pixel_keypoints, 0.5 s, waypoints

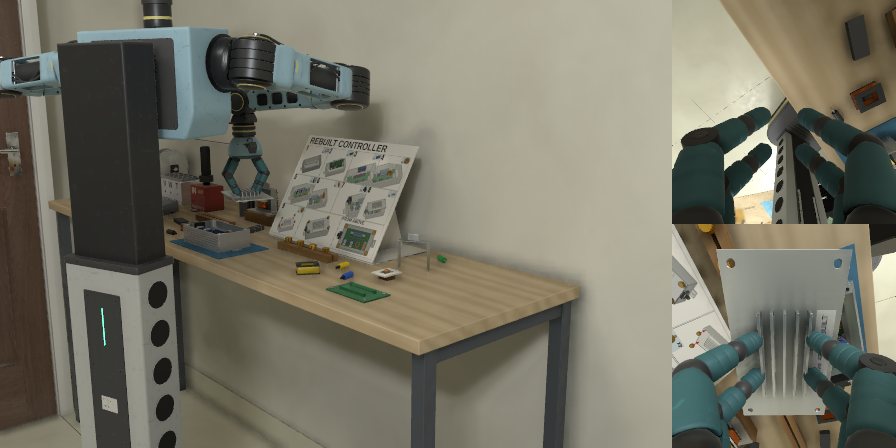R -230 -91 1911, 2 98 20, -93 9 -36, 35, tips 19 -25 130, 19 26 131, -19 26 131, -19 -26 131. L -581 -156 2085, 1 98 21, 100 -3 9, 21, tips 18 19 131, 19 -19 131, -19 -19 131, -19 19 131. Base. Camera 461, -1 -98 -21

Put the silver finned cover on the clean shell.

R392413514400480516388483513t500529488i500454473m500454472r500545473 L290351500298415500287416500i500500500m500500500r500500500 B500500500
